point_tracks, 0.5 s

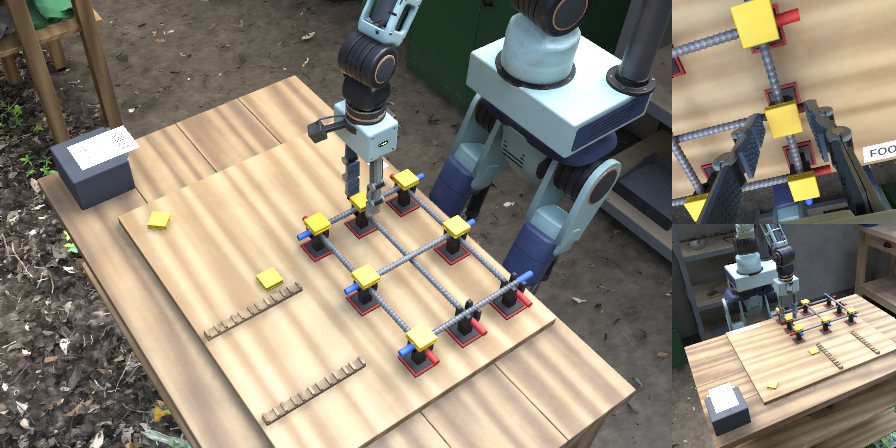R 46 -51 1329, 0 68 74, -57 -61 56, 48. Base. Camera 1893, 0 -68 -73
0: (363.5, 141.5, 1.241)
1: (373.3, 205.4, 1.310)
2: (350.2, 182.4, 1.348)
base: (0.000, 0.000, 0.000)

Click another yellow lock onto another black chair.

0: (339.7, 124.8, 1.217)
1: (349.1, 191.4, 1.286)
2: (327.8, 167.6, 1.325)
